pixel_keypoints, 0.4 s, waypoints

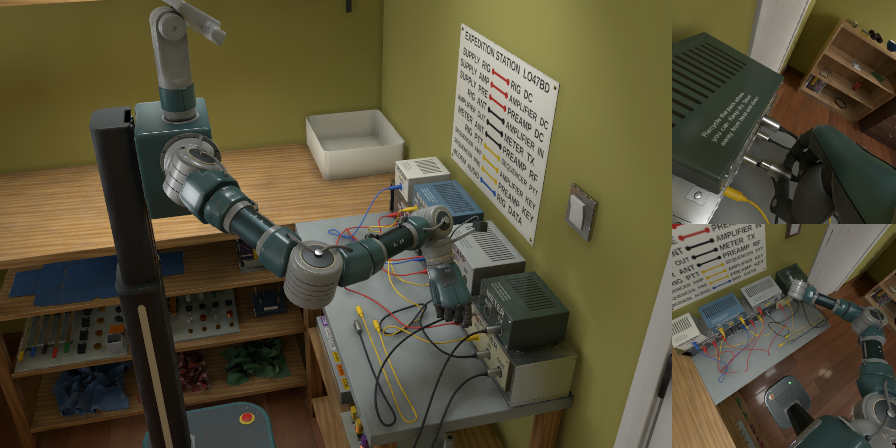R 267 207 1428, 18 78 60, 19 57 -80, 4, tips 18 34 106, 18 59 108, 7 45 62, -10 42 56, -22 42 51. Base. Camera 1031, -1 -86 -51

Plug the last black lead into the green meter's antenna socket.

R621581501623637499626645503t503521487i505479486m500499501r500500500l501499501 B500500500
